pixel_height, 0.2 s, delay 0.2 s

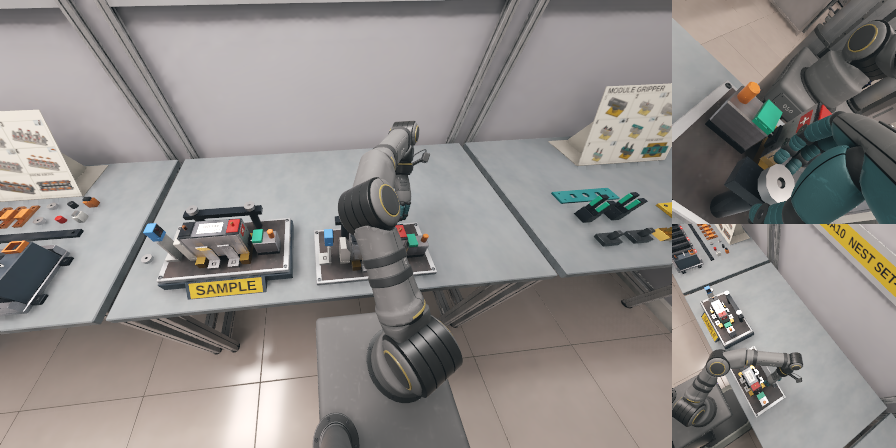R 189 516 441, -1 100 1, -1 1 -100, 39, tips 12 13 104, 18 65 105, 3 65 106. Base. Head -6 53. Camera 633, 0 80 61, 100 0 0

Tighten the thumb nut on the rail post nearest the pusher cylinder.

R397210118501398499499t500500500i500500500m500500500 B500500500
